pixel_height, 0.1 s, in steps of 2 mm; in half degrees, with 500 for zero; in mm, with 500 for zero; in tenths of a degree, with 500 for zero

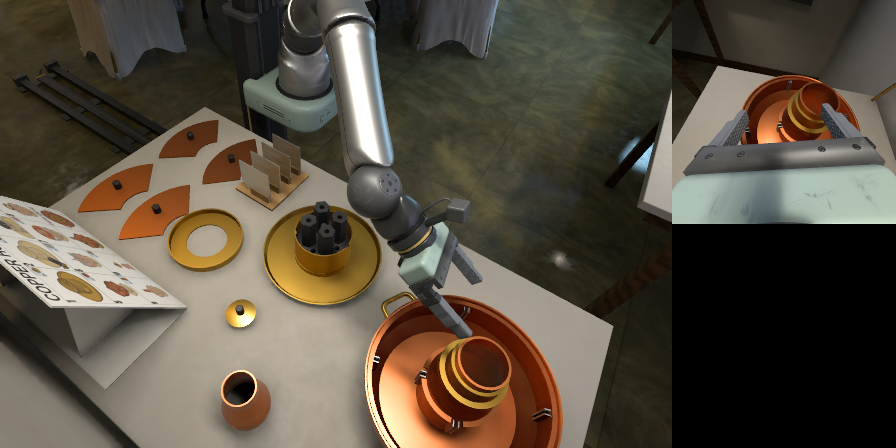R 230 533 270, 69 56 -46, -41 -22 -88, 105. Base. Camera 1456, 5 79 61, 100 -6 0

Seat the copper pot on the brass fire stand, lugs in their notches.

R465320463492510464505
